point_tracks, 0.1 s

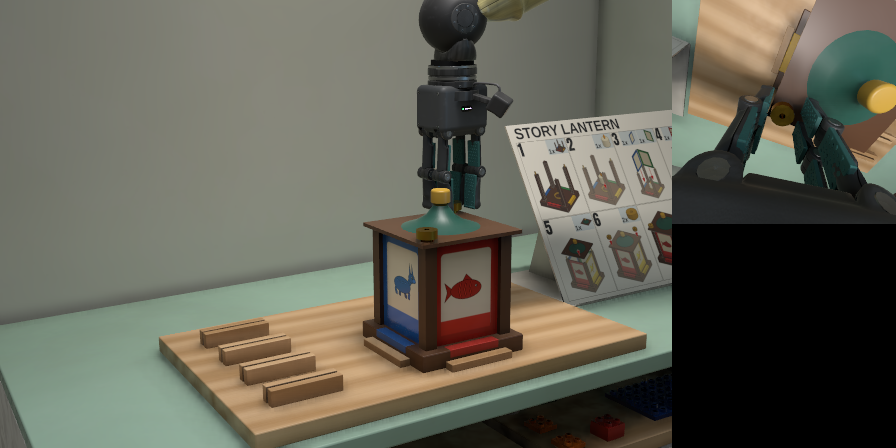R 155 -39 1165, 2 97 23, -83 15 -54, 34. Camera 430, -3 -97 -22
0: (451.0, 104.3, 1.138)
1: (465.6, 191.7, 1.180)
2: (434.9, 196.9, 1.150)

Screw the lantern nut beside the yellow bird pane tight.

0: (451.0, 104.5, 1.138)
1: (457.8, 191.0, 1.188)
2: (442.7, 198.2, 1.142)
